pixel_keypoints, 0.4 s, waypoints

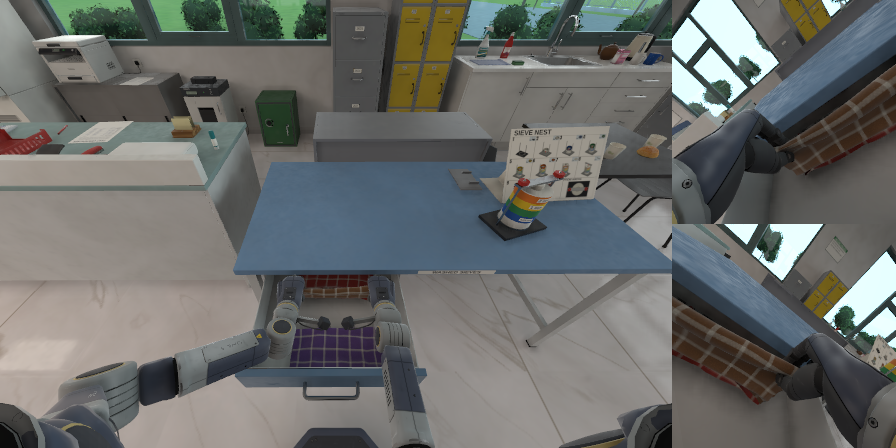R 115 215 798, 0 29 96, 1 -96 29, 0, tips 16 44 122, 19 59 126, 3 56 125, -12 50 122, -28 52 109. L -115 215 797, 0 29 96, 0 96 -29, 0, tips 16 -40 125, 22 -54 127, 5 -54 126, -13 -47 122, -28 -49 110. Base. Head 0 44. Camera 1478, 0 -72 -70

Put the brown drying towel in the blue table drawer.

R540605499534614495534604497t505531482i501475489m501491495r500499500l500499500 L458605499464614496464604497t504459476i497527486m501513493r500499500l500500500 B500500500
